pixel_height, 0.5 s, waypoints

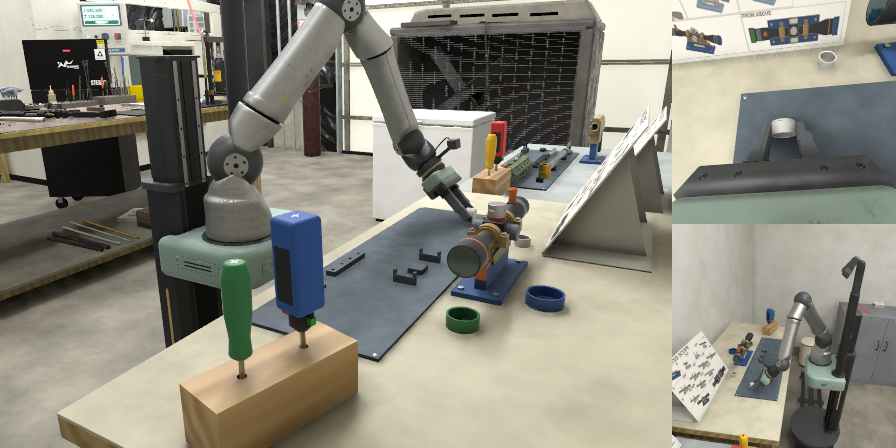R 308 356 1228, 60 71 -36, -51 0 -86, 33. Base. Camera 378, 0 30 96, 100 2 0

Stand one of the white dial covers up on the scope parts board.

R467212022500500500511 B500501500
